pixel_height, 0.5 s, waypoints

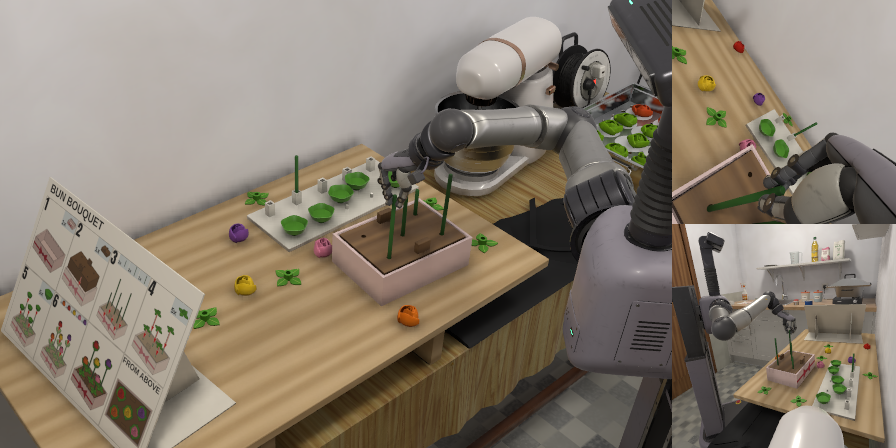R 123 846 1223, 1 100 0, -74 1 67, 7, tips 13 27 105, 20 44 106, 6 49 106, -8 34 52. Base. Camera 1167, 1 59 80, 100 -2 0

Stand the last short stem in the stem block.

R378164368501501500522t500491500i500516499m500511500r500499504
